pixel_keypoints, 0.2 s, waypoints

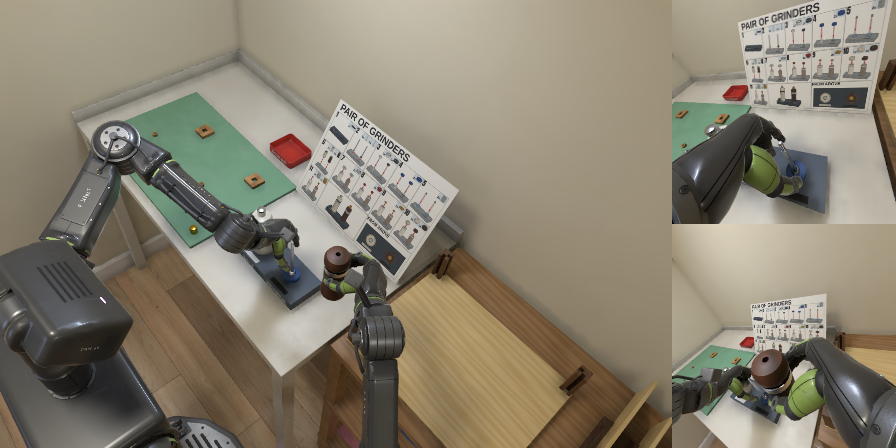R 5 93 1000, -66 -8 75, 65 -57 51, 41, tips 15 17 124, 24 73 126, 6 74 125, -10 43 56, -22 42 51. L -106 72 1206, 29 67 68, -25 74 -62, 39, tips 15 -10 125, 15 -83 126, 6 -44 74, -10 -41 66, -22 -39 59. Base. Camera 1113, 7 -63 -78

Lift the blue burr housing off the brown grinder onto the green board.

R546584500495580503509558496t503532491i498485497m499483494r500499500l501499501 L437511529451575526458543529t500500500m500500500r500500499l500500500 B500500500
